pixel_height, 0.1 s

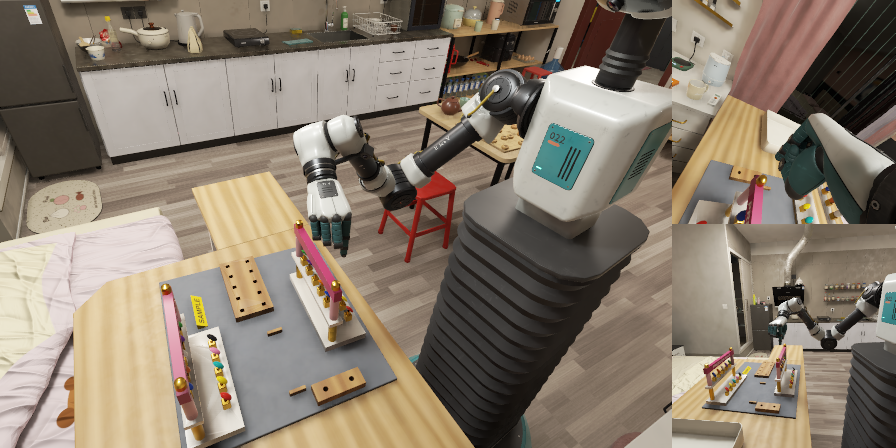R 34 504 557, 14 93 -33, 18 -35 -92, 0, tips 21 44 80, 18 47 124, 6 44 75, -10 40 66, -22 39 59. Base. Camera 801, 3 62 79, 100 -5 0

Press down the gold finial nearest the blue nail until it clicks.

R350240312500500500500t500500501i499500501m500500500r500500500l500500500 B500500500
